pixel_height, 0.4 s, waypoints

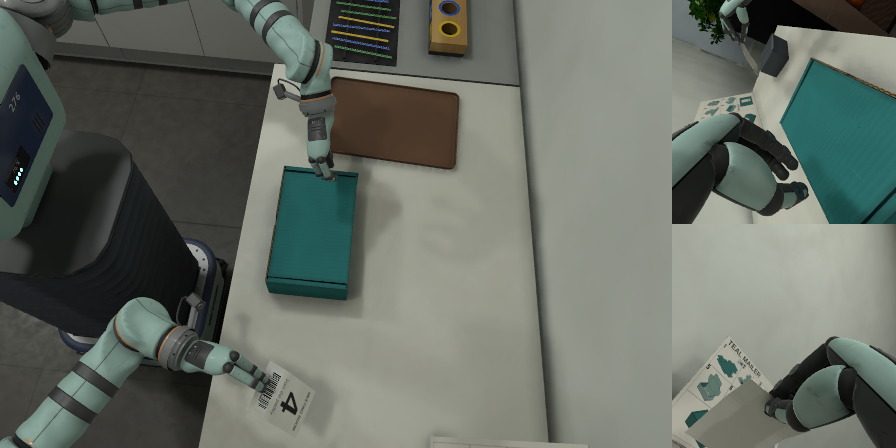R -88 744 88, 76 54 -36, 49 -84 -22, 0, tips 12 34 104, 16 42 105, 3 44 104. L 11 789 481, 34 94 -10, 8 8 99, 13, tips 13 -26 104, 17 -52 105, 3 -52 106. Base. Camera 941, 3 91 42, 100 -3 0

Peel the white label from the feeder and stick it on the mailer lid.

R274332197501490505500t502511496i500490496m500498499 L329168152500500500501t500500500i500500500m500499499 B500500500
